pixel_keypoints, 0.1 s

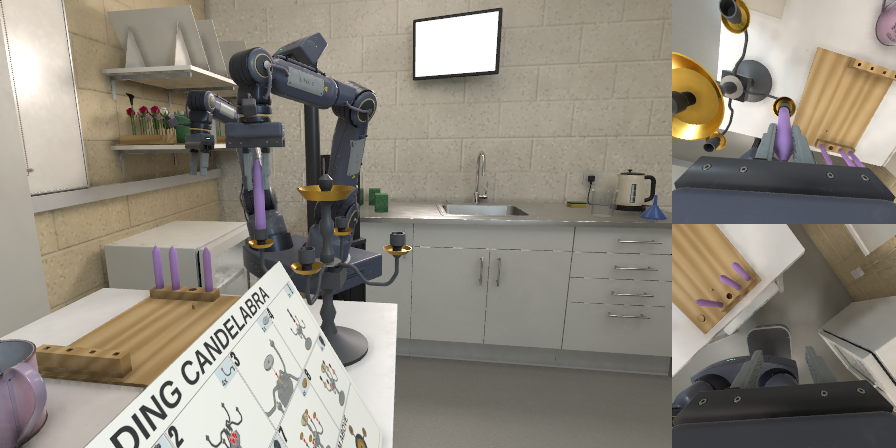R -447 -168 1277, -8 99 11, -71 -14 70, 60. L -159 -82 806, 2 98 20, -100 2 -1, 20. Base. Camera 1330, -1 -98 -20

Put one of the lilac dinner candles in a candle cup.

R364365500 L419353501417443501427442501 B500500500
